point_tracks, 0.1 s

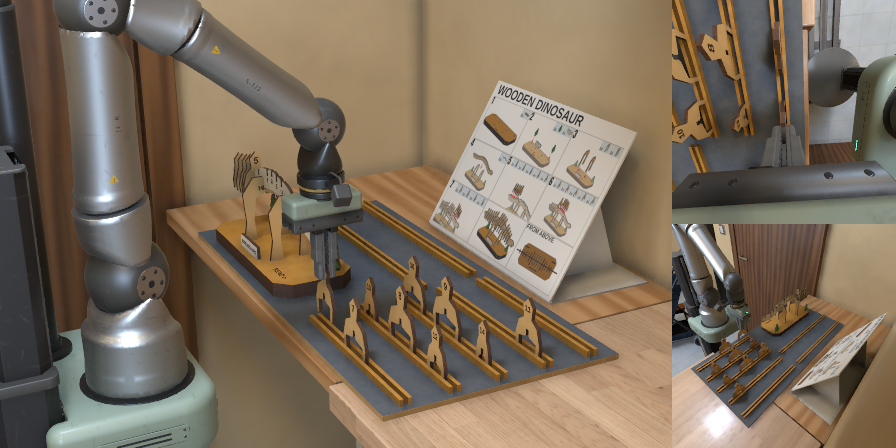R -17 68 1670, 4 94 35, -90 18 -39, 5. Base. Camera 750, -3 -94 -34
0: (320.6, 192.3, 1.628)
1: (331.4, 266.8, 1.675)
2: (316.2, 270.1, 1.665)
base: (0.000, 0.000, 0.000)

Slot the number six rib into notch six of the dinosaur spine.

0: (315.2, 166.9, 1.639)
1: (324.4, 241.7, 1.686)
2: (312.7, 244.6, 1.677)
